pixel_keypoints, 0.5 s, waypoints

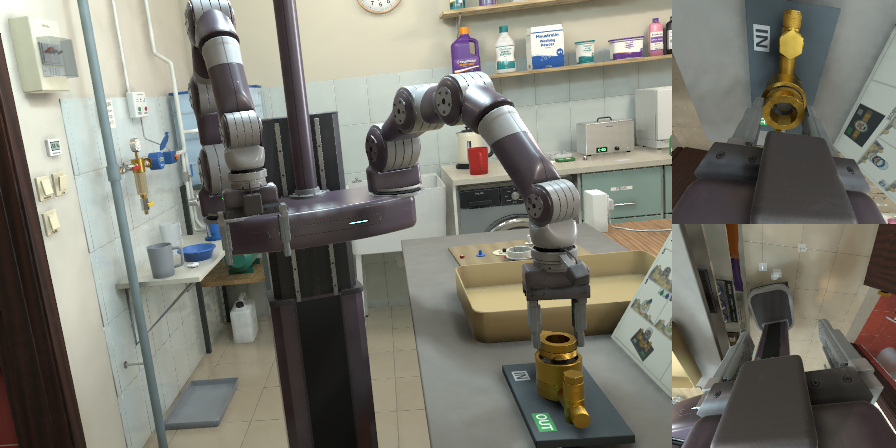R -143 53 1148, 11 97 20, -97 15 -19, 94. L 357 184 1014, 11 97 20, 98 -7 -16, 56. Base. Camera 1394, -11 -97 -20

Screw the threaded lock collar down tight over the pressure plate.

R413445500 L716568501739672502699676500 B500500500
